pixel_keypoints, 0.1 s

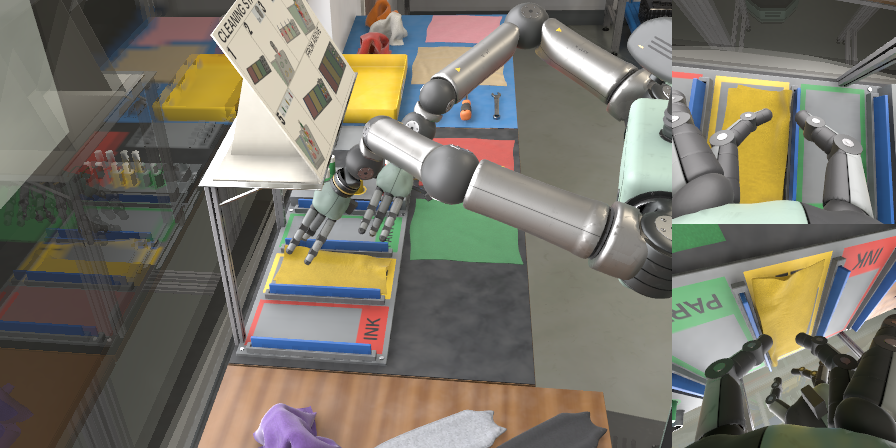R 87 6 1693, -38 89 25, -14 21 -97, 26, tips 0 -23 145, 23 103 129, 0 21 146, -23 98 133. L -68 9 1718, -54 59 60, 16 -63 76, 26, tips 0 22 145, 23 -102 129, 0 -21 146, -23 -102 129. Base. Camera 1097, -7 -81 -58

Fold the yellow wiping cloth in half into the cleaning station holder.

R561428499541498500539505500t500500500i500500500m500499500r500504496 L497457499471495500466517497t500500500i500499500m500500500r500500500 B500500500
